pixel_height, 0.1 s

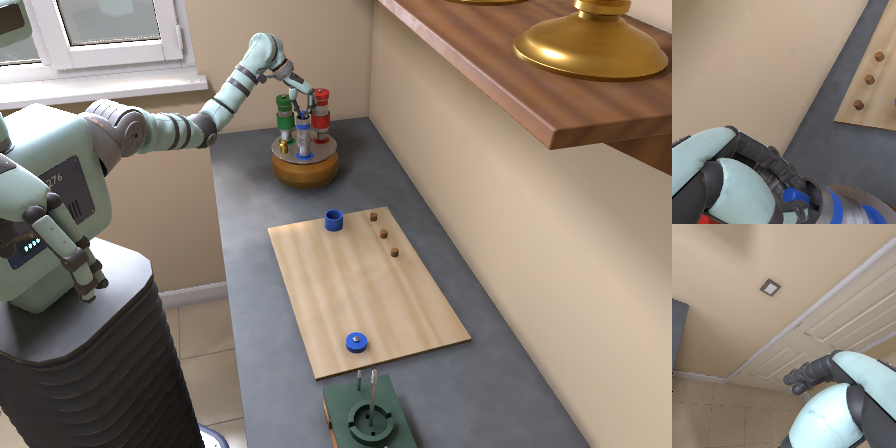R -236 288 312, 0 100 0, 91 0 -42, 81, tips 13 -10 103, 18 89 104, 3 90 105. L -94 664 1360, 0 100 0, -99 0 13, 6, tips 13 -29 104, 21 -47 105, 6 -49 105. Base. Camera 920, 0 62 79, 100 0 0

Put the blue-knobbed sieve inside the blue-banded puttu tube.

R047263632500500500500 L302112255500500500494t500499500i500501500m500501500 B500500500
